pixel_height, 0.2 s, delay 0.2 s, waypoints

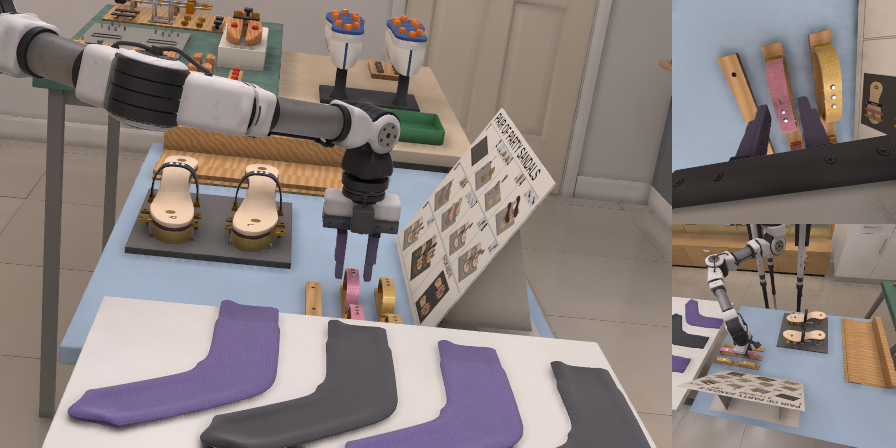R 101 626 1533, 0 100 0, 100 0 3, 32. Base. Camera 687, 4 34 94, 99 -12 0

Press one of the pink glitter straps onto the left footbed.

R352273055500500501476 B501500500
